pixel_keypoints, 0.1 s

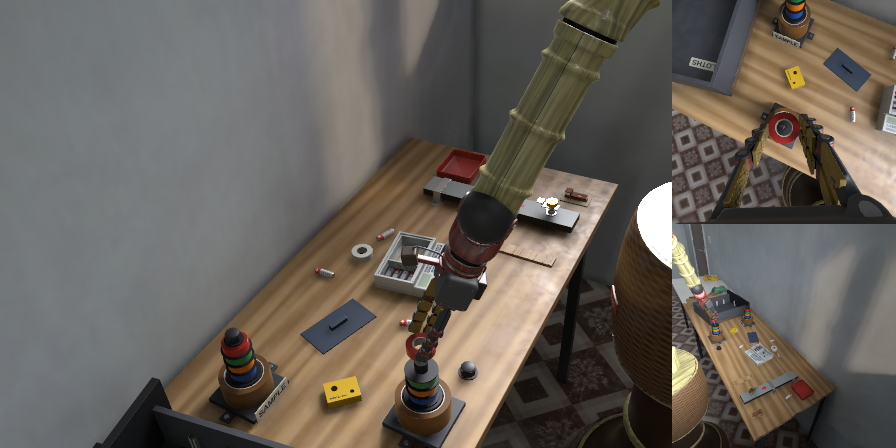R 149 193 1156, -24 74 63, 10 -63 77, 49. Base. Camera 1082, -11 -78 -61

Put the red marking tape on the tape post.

R611610506587701508587661501 B500500500
